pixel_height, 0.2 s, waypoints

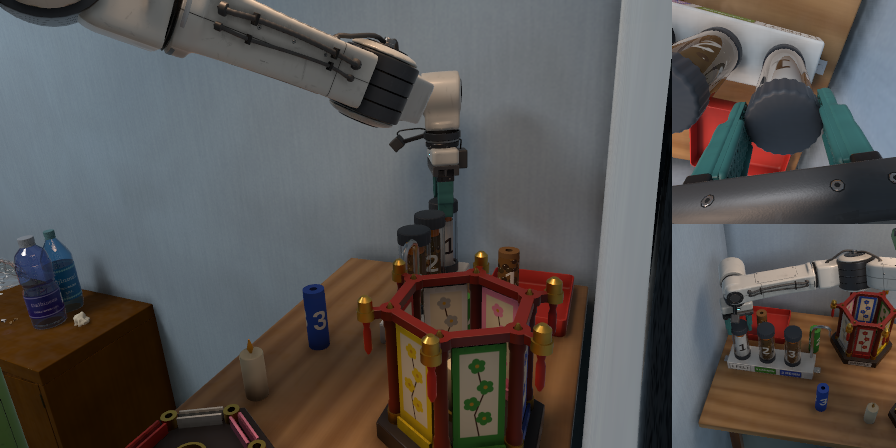R 190 312 976, 0 100 0, 6 0 100, 55. Base. Camera 490, -3 32 95, 100 9 0

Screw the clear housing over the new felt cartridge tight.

R442205178500551500490 B500500500
